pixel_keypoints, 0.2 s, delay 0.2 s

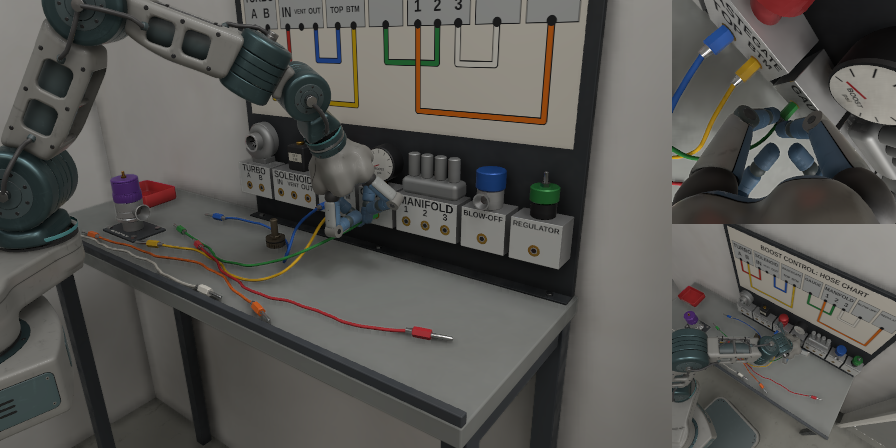R 53 -11 960, 39 68 62, 78 11 -62, 21, tips 0 -19 161, -2 0 149, 0 20 124, -21 0 124. Base. Camera 431, -5 -93 -36

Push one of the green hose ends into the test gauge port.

R501411498523487494536489503t500526485i504500502m500501501r500500499 B500500500
